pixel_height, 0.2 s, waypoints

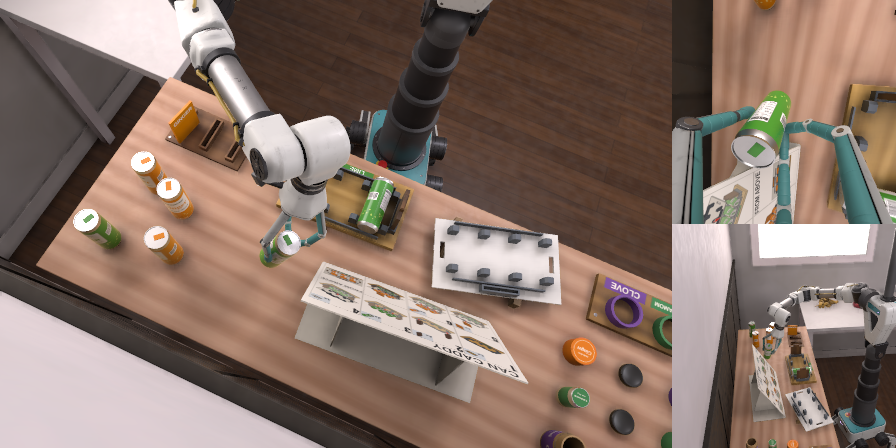R -31 875 275, -17 96 -22, 70 27 66, 31, tips 0 -53 200, 5 3 196, -5 3 196. Base. Camera 991, 7 94 34, 100 -7 0

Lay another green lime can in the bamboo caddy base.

R290234119505478505485t500511500i492493496m508493496 B500500500
